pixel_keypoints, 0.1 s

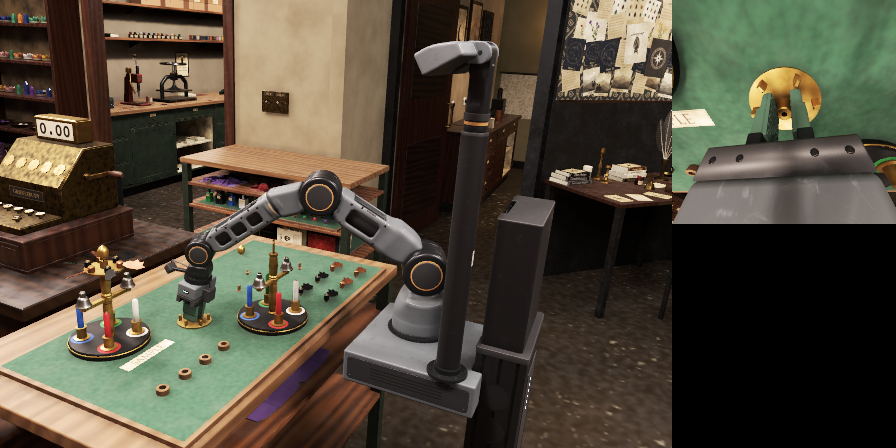R -374 236 1497, -20 91 36, 37 -27 89, 18. Base. Camera 731, 4 -95 -30

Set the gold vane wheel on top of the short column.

R363570499355633505360629494 B500500500
